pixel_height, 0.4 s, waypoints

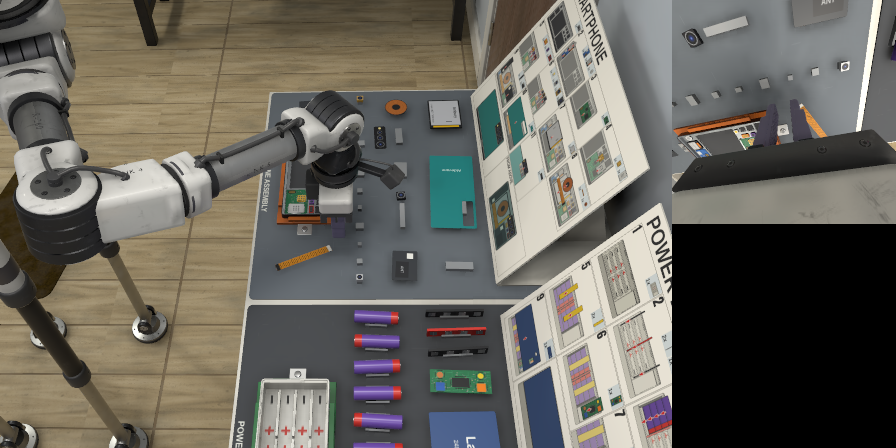R -30 898 698, 0 100 0, -2 0 -100, 18. Base. Camera 936, -3 79 61, 100 4 0

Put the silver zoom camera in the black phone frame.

R357269033499500500500 B500500500
